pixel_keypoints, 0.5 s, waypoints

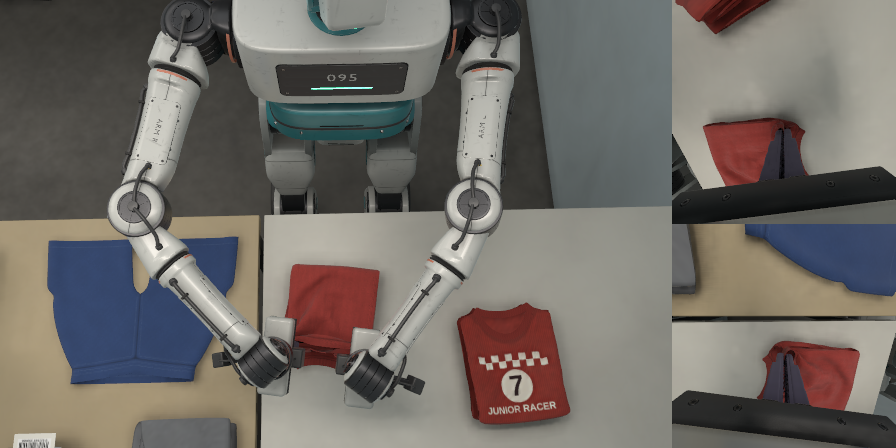R -87 243 1179, 10 12 99, 11 -99 11, 4. L 40 260 1172, -4 11 99, -13 99 -11, 3. Base. Camera 1246, -1 -29 -96

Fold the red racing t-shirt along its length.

R443693502454692502456679501 L524710502519710502520688502 B500500500
